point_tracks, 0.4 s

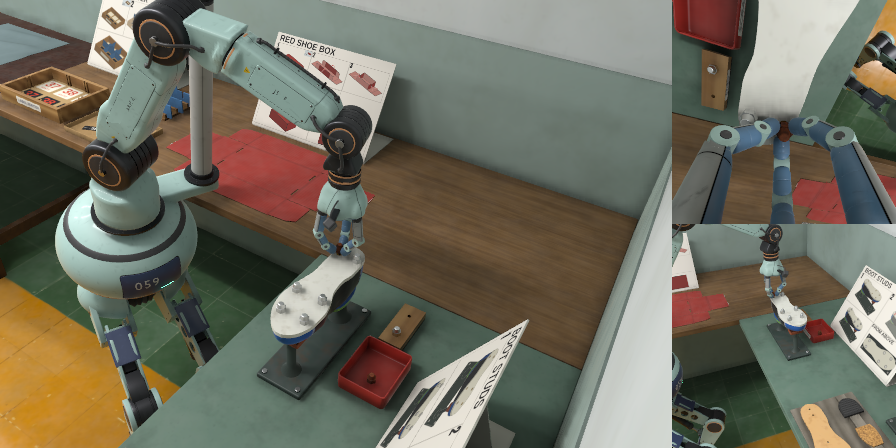R 8 43 1171, -5 80 60, -70 -45 55, 11, tips 0 -14 146, 12 7 147, -13 4 147. Camera 915, 5 -80 -60
0: (342.3, 194.3, 1.099)
1: (344.5, 248.7, 1.162)
2: (333.3, 241.1, 1.180)
3: (0.000, -0.014, 0.146)
4: (0.012, 0.007, 0.147)
5: (-0.013, 0.004, 0.147)

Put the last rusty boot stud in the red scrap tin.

0: (343.2, 189.8, 1.092)
1: (343.4, 243.4, 1.158)
2: (336.2, 238.6, 1.169)
3: (0.000, -0.004, 0.141)
4: (-0.002, -0.001, 0.139)
5: (-0.001, -0.003, 0.140)
